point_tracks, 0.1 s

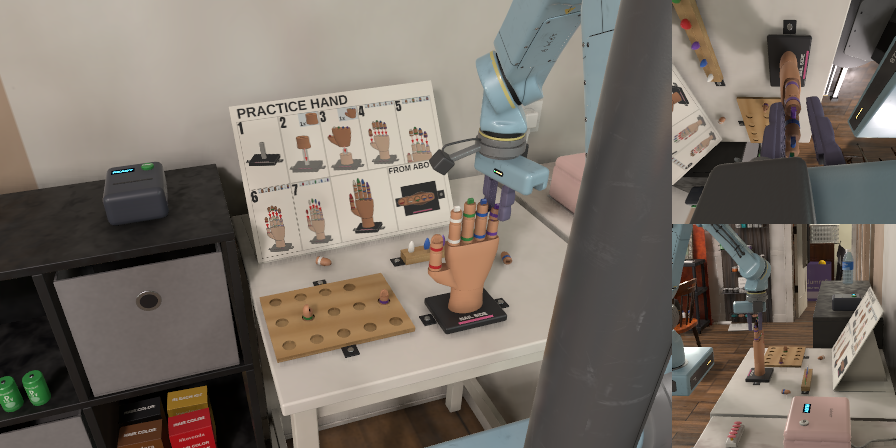R 235 -29 843, 2 86 51, 50 44 -75, 21. Base. Camera 608, -3 -86 -51
0: (501.2, 128.7, 0.781)
1: (481.1, 198.2, 0.858)
2: (500.4, 209.5, 0.827)
base: (0.000, 0.000, 0.000)

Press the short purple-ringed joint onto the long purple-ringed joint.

0: (501.8, 128.3, 0.782)
1: (480.8, 197.7, 0.859)
2: (500.1, 209.0, 0.828)
